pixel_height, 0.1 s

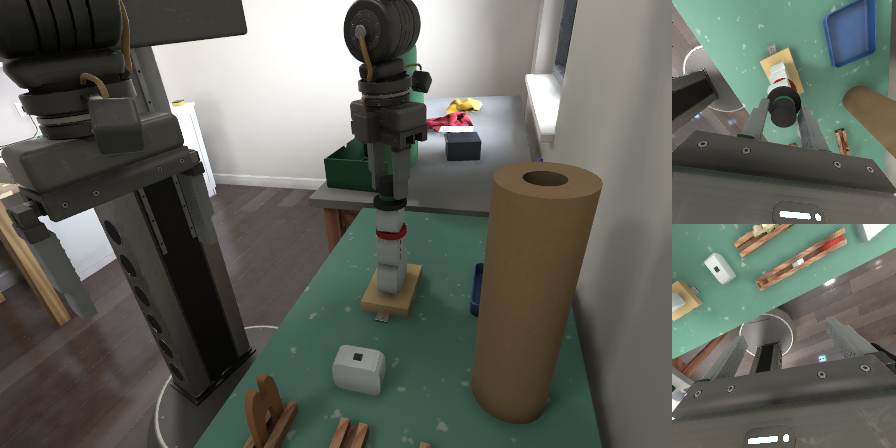R -186 170 276, 0 100 0, -58 0 -82, 110. L 57 220 512, 1 100 0, 53 0 -85, 41. Base. Camera 422, -5 48 88, 99 10 0

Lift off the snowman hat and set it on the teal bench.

R150261252 L388185202500503500500 B500500500
